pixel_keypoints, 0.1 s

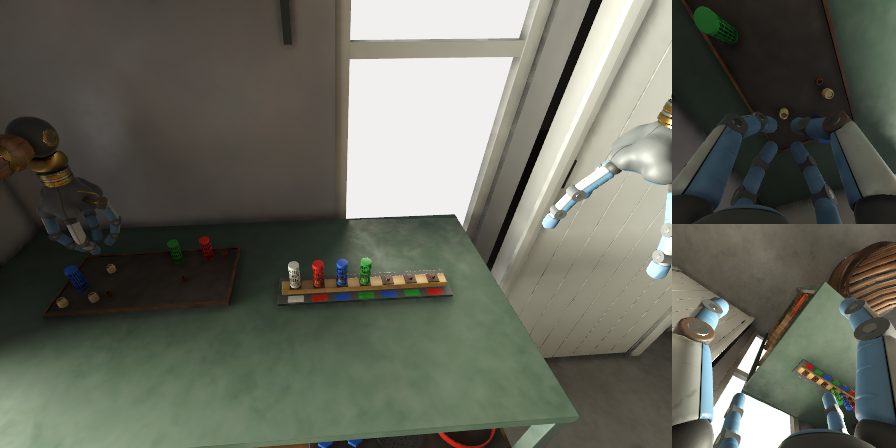R 498 0 576, 0 80 61, -99 -6 8, 195, tips 0 -110 179, 109 0 179, 0 109 179, -109 0 179. L -621 47 836, 0 80 60, 43 54 -72, 35, tips 0 27 178, 27 0 179, 0 -27 179, -27 0 179. Base. Camera 662, 0 -79 -61

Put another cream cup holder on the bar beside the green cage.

R817407500842504500714493500r500500500 L238471505260536508262520501t500497499i494500497m500505497r506500497 B500500500
